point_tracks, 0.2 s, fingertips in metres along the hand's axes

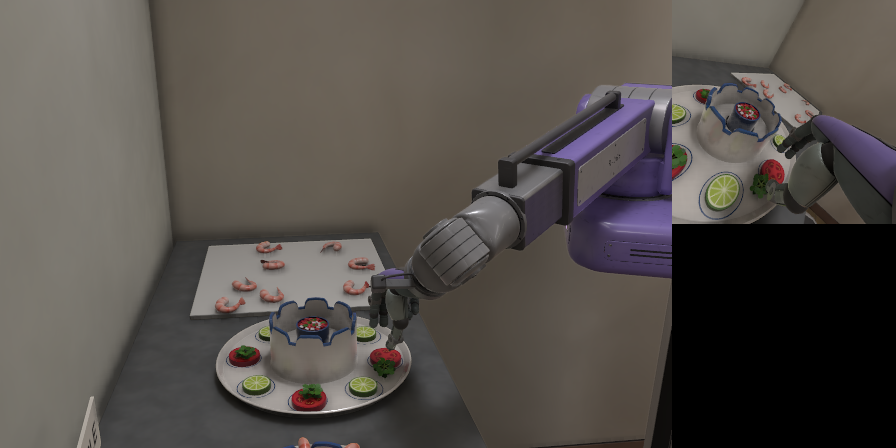R 74 160 945, -13 89 44, -27 -46 84, 39, tips 15 20 122, 24 74 123, 6 75 123, -9 32 78, -19 32 70. Base. Camera 532, -1 -95 -31
0: (397.9, 260.8, 0.892)
1: (391.0, 341.4, 0.920)
2: (377.6, 317.7, 0.970)
3 thumb: (0.015, 0.020, 0.122)
4 index: (0.024, 0.074, 0.123)
5 middle: (0.006, 0.075, 0.123)
6 ring: (-0.009, 0.032, 0.078)
7 little: (-0.019, 0.032, 0.070)
base: (0.000, 0.000, 0.000)

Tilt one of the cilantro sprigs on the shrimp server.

0: (395.5, 278.4, 0.896)
1: (388.1, 357.5, 0.926)
2: (381.6, 332.4, 0.978)
6 ring: (-0.009, 0.031, 0.077)
7 little: (-0.017, 0.032, 0.070)
